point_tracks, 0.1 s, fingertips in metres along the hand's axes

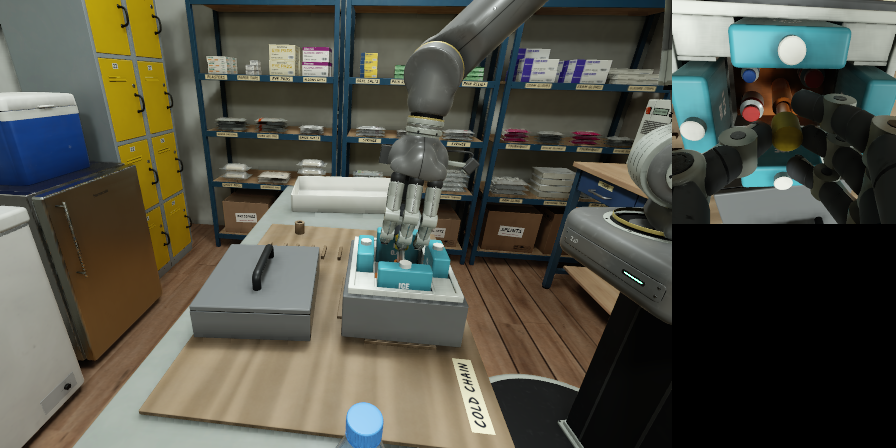R 122 17 623, -14 95 29, -11 28 -95, 20, tips 0 -20 175, 30 14 176, 0 23 179, -30 14 176. Base. Camera 418, 2 -92 -39
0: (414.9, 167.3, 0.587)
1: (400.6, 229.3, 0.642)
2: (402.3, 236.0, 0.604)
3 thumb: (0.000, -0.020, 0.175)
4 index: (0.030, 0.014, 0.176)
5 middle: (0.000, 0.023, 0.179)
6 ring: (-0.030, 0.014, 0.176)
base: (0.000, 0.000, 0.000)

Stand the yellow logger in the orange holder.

0: (414.2, 174.3, 0.591)
1: (400.6, 236.6, 0.638)
2: (401.7, 241.1, 0.614)
3 thumb: (0.000, -0.013, 0.172)
5 middle: (0.000, 0.011, 0.175)
